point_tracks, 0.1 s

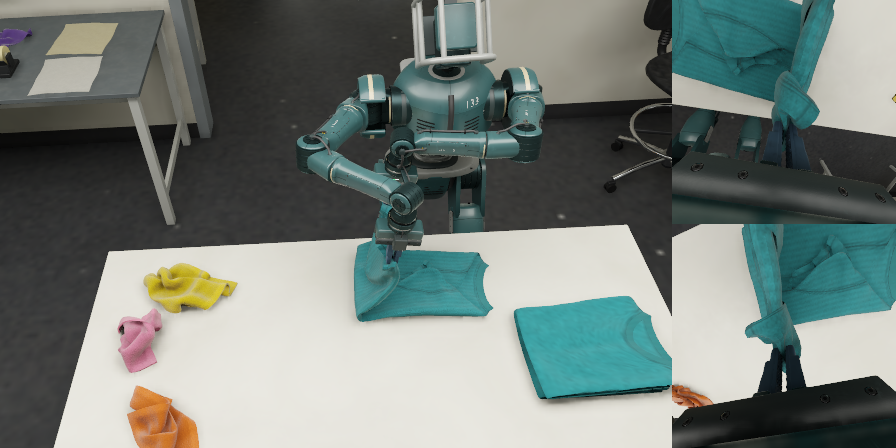R 142 86 1663, -10 70 71, 99 5 10, 7. L 145 -58 1804, -11 70 71, -99 -5 -10, 7. Base. Camera 2281, -4 -70 -71
0: (399.4, 224.1, 1.578)
1: (386.0, 257.0, 1.662)
2: (396.6, 257.5, 1.665)
10: (395.6, 168.3, 1.719)
11: (383.1, 201.4, 1.802)
12: (392.8, 201.9, 1.805)
base: (0.000, 0.000, 0.000)

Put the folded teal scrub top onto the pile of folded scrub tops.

0: (399.3, 224.1, 1.578)
1: (386.4, 257.0, 1.662)
2: (395.9, 257.4, 1.664)
10: (395.5, 168.3, 1.719)
11: (383.5, 201.4, 1.802)
12: (392.2, 201.9, 1.805)
base: (0.002, 0.023, 0.000)
